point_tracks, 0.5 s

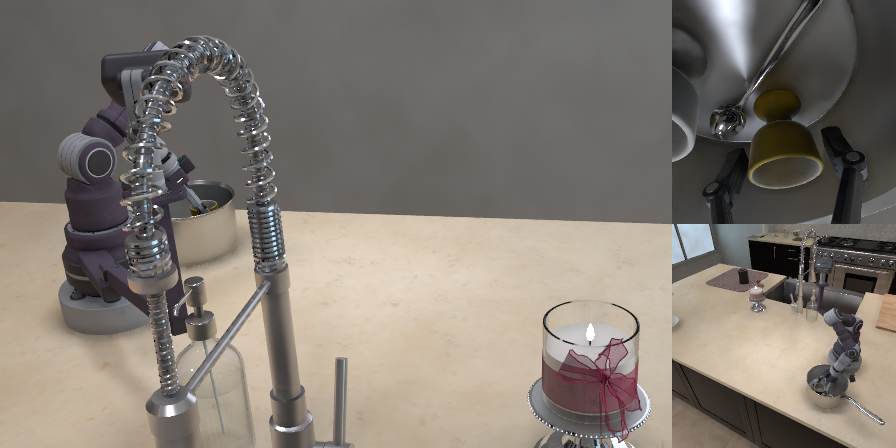R -238 -22 1631, 50 70 51, -40 -34 85, 59. Camera 671, -9 -91 -40
0: (163.7, 162.3, 1.570)
1: (209.4, 218.3, 1.597)
2: (197.4, 204.1, 1.665)

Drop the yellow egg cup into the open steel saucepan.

0: (157.5, 128.2, 1.542)
1: (205.7, 189.6, 1.555)
2: (188.7, 170.9, 1.650)
